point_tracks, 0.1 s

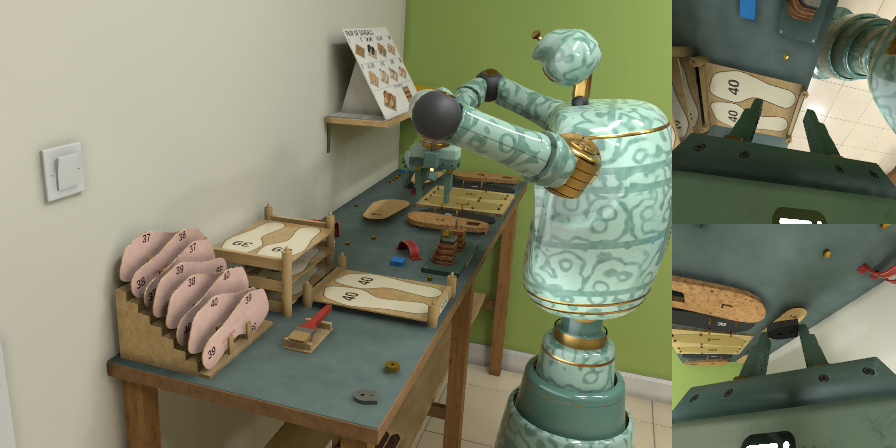R 224 -121 1974, -22 57 79, -94 9 -33, 39. L 228 -66 1608, -2 95 30, 93 13 -35, 56. Base. Camera 645, 2 -95 -30
0: (425.9, 154.5, 1.879)
1: (421.4, 180.7, 1.983)
2: (403.1, 182.0, 1.964)
10: (434.7, 145.0, 1.572)
11: (447.4, 197.0, 1.595)
12: (416.1, 193.3, 1.622)
base: (0.000, 0.000, 0.000)

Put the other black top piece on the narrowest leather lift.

0: (425.9, 154.4, 1.878)
1: (420.0, 180.7, 1.981)
2: (404.6, 181.8, 1.965)
10: (434.7, 145.0, 1.571)
11: (447.4, 197.0, 1.594)
12: (416.1, 193.3, 1.621)
base: (-0.020, 0.032, 0.002)
